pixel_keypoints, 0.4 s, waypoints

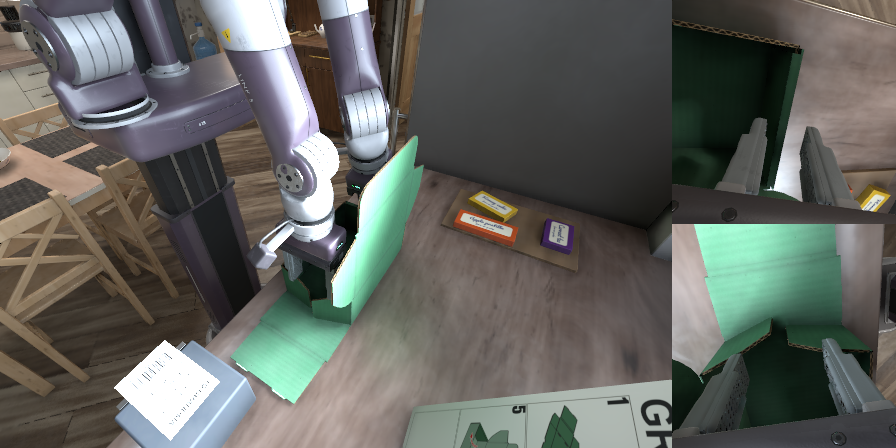R -37 95 520, 0 75 66, -86 -34 37, 66. L 78 -40 645, 16 57 81, 51 -75 43, 32. Base. Camera 497, -2 -75 -66

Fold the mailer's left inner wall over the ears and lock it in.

R474512519499604515456571518 L533413505538468494534478515 B500500500
